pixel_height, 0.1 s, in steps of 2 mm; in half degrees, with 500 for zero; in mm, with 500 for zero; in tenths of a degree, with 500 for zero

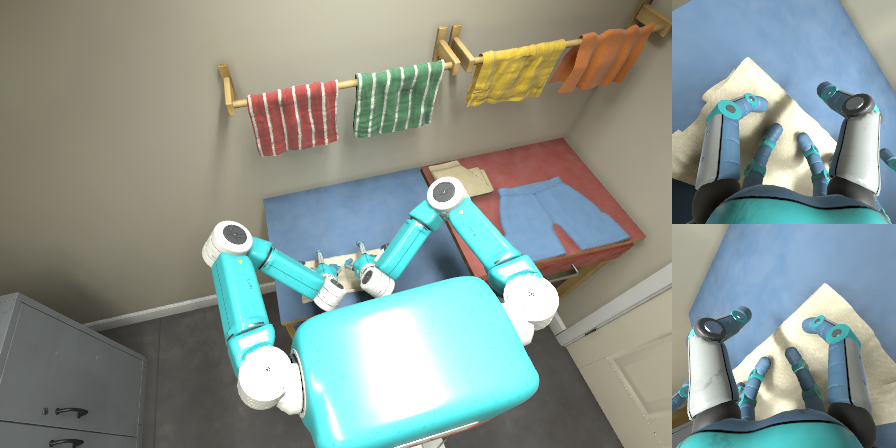R 32 1028 549, -17 68 72, 9 73 -67, 50, tips 0 -52 124, 35 0 125, 0 11 123, -32 0 123. L -94 1028 519, -17 68 71, -11 -73 67, 51, tips 0 53 124, 32 0 123, 0 -12 123, -31 0 123. Base. Camera 1868, -4 83 56, 100 5 0

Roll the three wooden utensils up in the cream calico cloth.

R360259419500500500501t500501500i497500498m500500500r500500500 L320268418500500500499t500500500i500500500m500500500r500500500
